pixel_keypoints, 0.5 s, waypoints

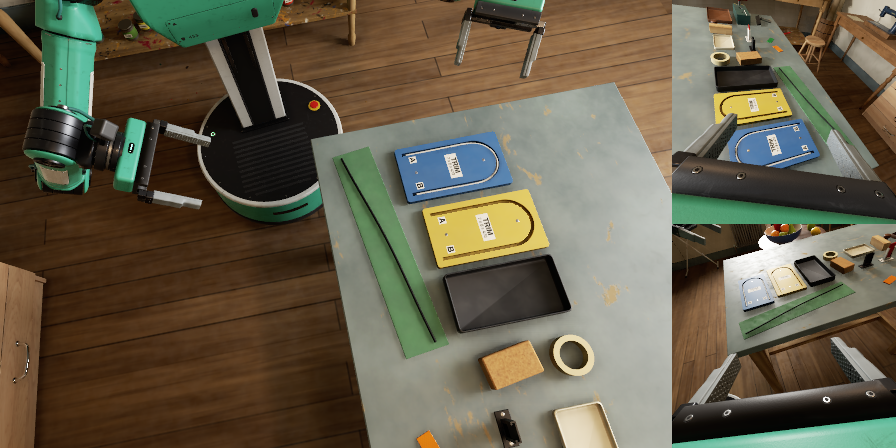R -236 -91 719, 88 19 44, -1 93 -36, 110. L 285 -292 768, -21 96 15, -97 -23 8, 110. Camera 1685, -4 -34 -94

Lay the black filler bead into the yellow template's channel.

R334354553410348538392441544 L653238460603337471675351476
